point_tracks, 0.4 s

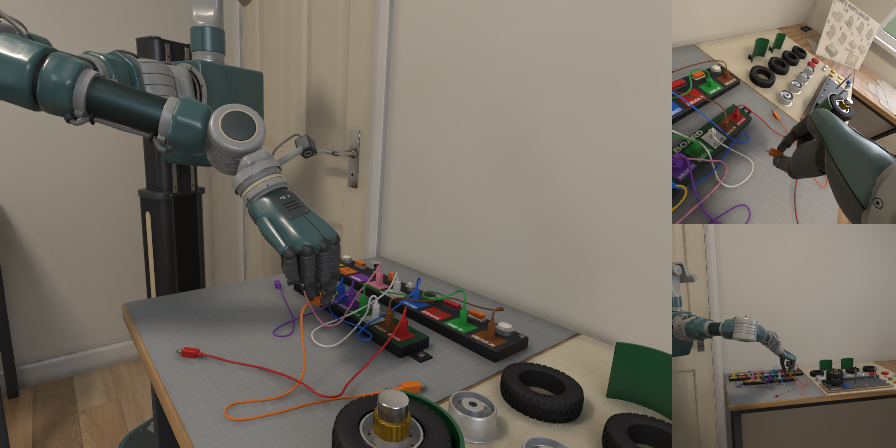R -23 88 542, 11 93 34, 71 16 -69, 0, tips 15 38 125, 16 58 126, 7 45 65, -10 42 57, -22 41 52. Base. Camera 293, 3 -98 -21
0: (304.8, 203.1, 0.502)
1: (312.2, 289.8, 0.549)
2: (322.7, 294.1, 0.535)
3: (0.015, 0.038, 0.125)
4: (0.016, 0.058, 0.126)
5: (0.007, 0.045, 0.065)
6: (-0.010, 0.042, 0.057)
7: (-0.022, 0.041, 0.052)
base: (0.000, 0.000, 0.000)

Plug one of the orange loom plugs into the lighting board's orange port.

0: (252.2, 200.5, 0.544)
1: (255.0, 283.1, 0.587)
2: (266.4, 286.0, 0.577)
3: (0.017, 0.055, 0.119)
4: (0.018, 0.041, 0.120)
5: (0.007, 0.045, 0.063)
6: (-0.010, 0.043, 0.056)
7: (-0.022, 0.042, 0.051)
